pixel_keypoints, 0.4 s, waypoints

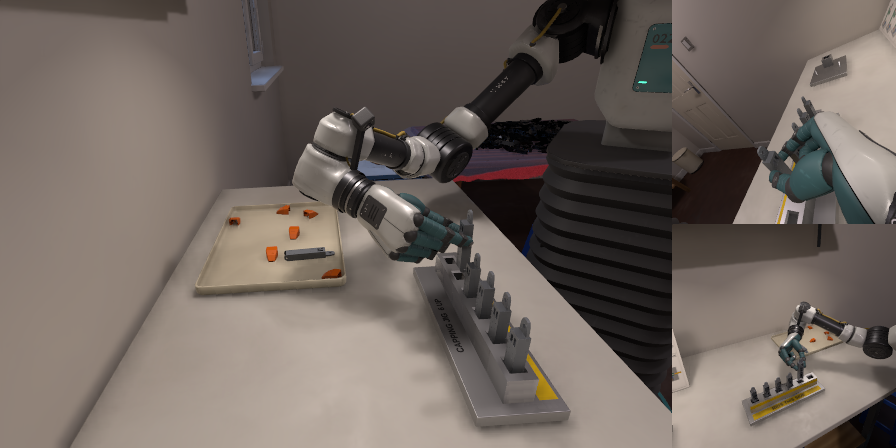R 167 16 529, 93 32 18, 4 42 -91, 5, tips 16 32 124, 16 59 126, 7 45 63, -10 43 56, -22 42 51. Base. Camera 366, -4 -90 -44

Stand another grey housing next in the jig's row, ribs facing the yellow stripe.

R540483506618520502623531511t501509498i502491497m500500500r500500500l500500500 B500500500
